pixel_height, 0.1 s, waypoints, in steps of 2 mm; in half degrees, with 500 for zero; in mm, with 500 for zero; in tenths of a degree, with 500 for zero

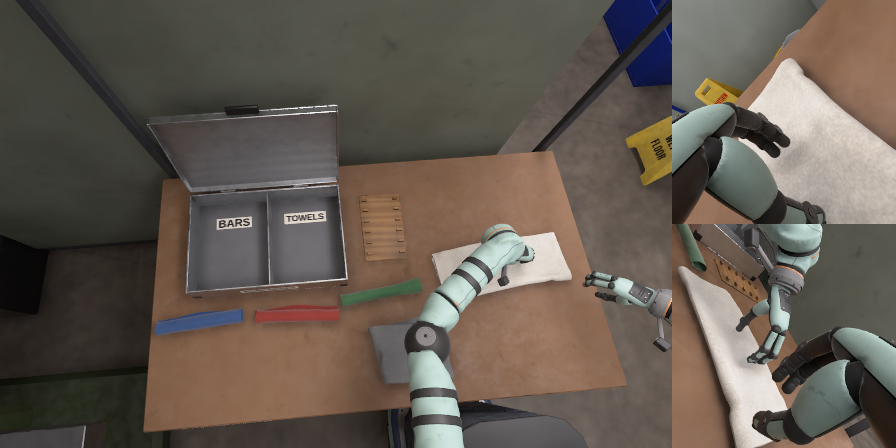R 630 929 175, -26 94 22, -72 -34 61, 28, tips 13 19 104, 18 60 105, 3 59 105. L 472 1006 263, -2 100 1, -98 -2 -18, 57, tips 12 -4 104, 18 -74 105, 3 -74 105. Base. Camera 1891, 0 94 35, 100 0 0

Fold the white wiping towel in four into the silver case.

R593288481500501500499t500500500i500501500m500500500 L507262435500500500501t500500500i500500500m500500500 B501500500
